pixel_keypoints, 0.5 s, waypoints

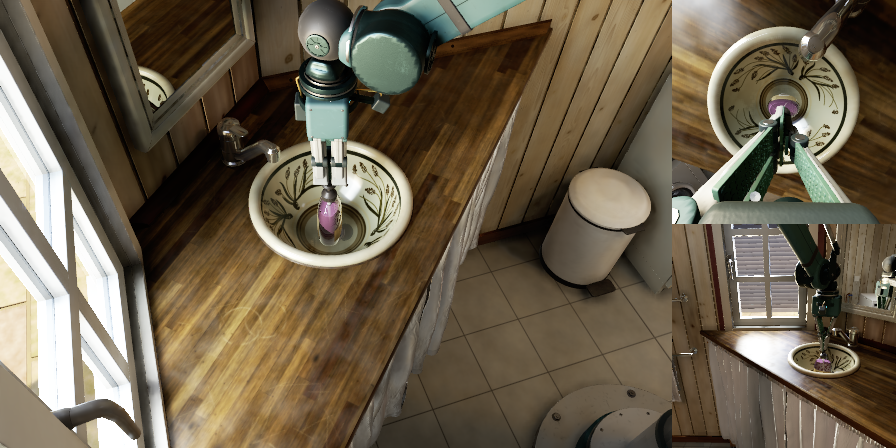R -11 -91 1087, 0 61 79, 4 -79 61, 0. Camera 879, 0 -61 -79

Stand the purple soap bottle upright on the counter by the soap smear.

R493341486493433476494397499
